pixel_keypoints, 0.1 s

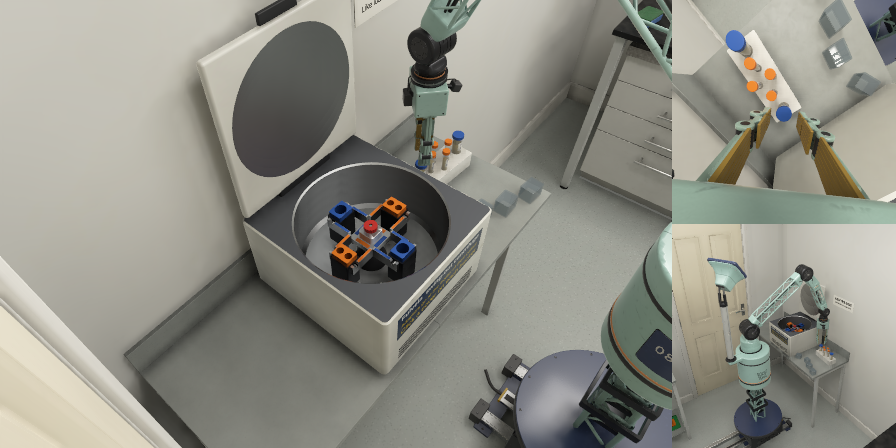R 244 -207 1457, 7 64 77, 5 77 -64, 53. Base. Camera 1167, -6 -64 -77

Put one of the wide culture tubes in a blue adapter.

R587349514582386513586412513 B500500500
